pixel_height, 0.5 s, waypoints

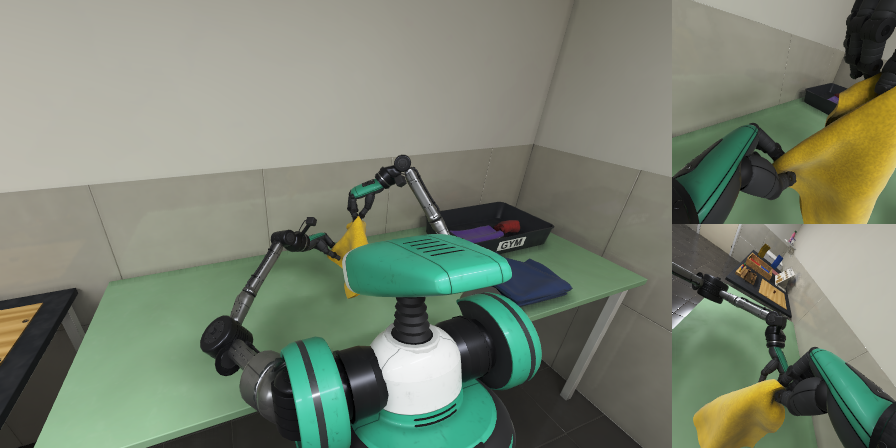R 72 434 908, -13 99 0, -99 -13 0, 0, tips 15 42 124, 22 55 127, 4 43 122, -12 47 121, -27 49 109. L 10 586 932, 74 67 -6, -14 6 -99, 1, tips 16 -34 125, 22 -50 125, 8 -50 126, -12 -47 122, -28 -86 110. Base. Camera 774, 0 45 89, 100 -1 0

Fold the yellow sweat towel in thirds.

R357217341500501500500t506537479i496474488m501496498l500500500 L334251196501500504499t504462480i497521489m496512493r500500500l500497500
